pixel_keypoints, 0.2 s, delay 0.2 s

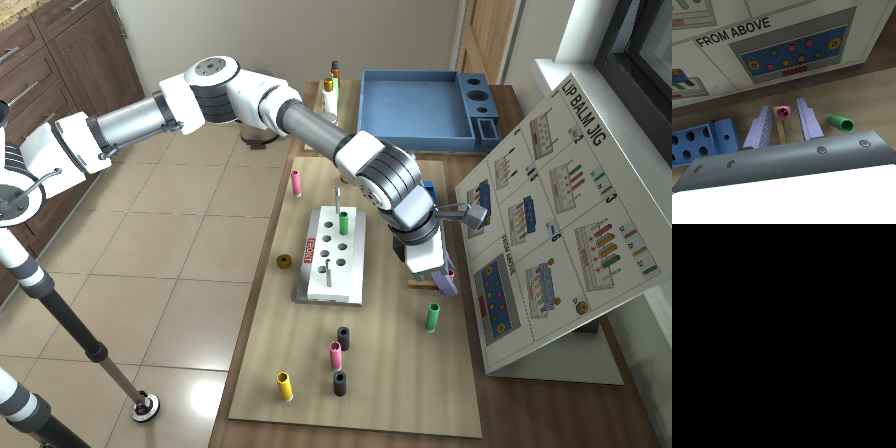R 178 86 698, 49 65 58, -9 70 -71, 36. Camera 612, -3 -71 -70

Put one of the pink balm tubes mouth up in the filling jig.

R581506500609568487610590513
